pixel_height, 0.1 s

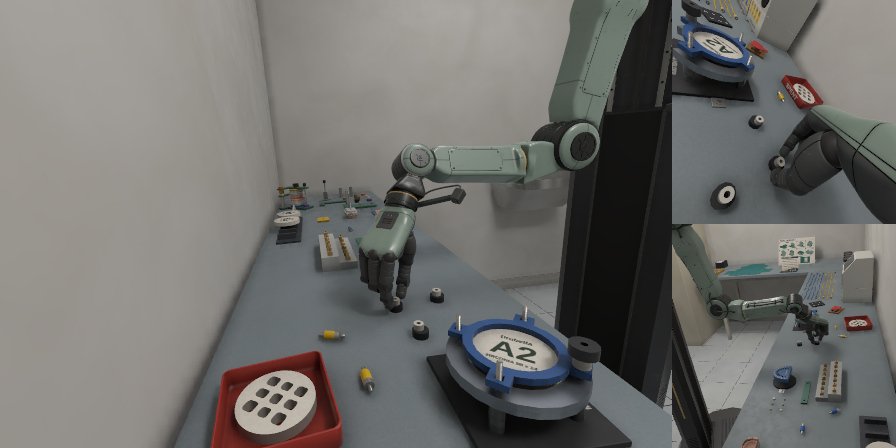R 87 289 542, 1 100 0, -65 0 -76, 12, tips 20 35 149, 21 79 150, 8 52 90, -13 48 80. Camera 317, -2 25 97, 100 8 0

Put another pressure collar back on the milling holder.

R394294029500500500496t500504500i500496500m500500500r500500500
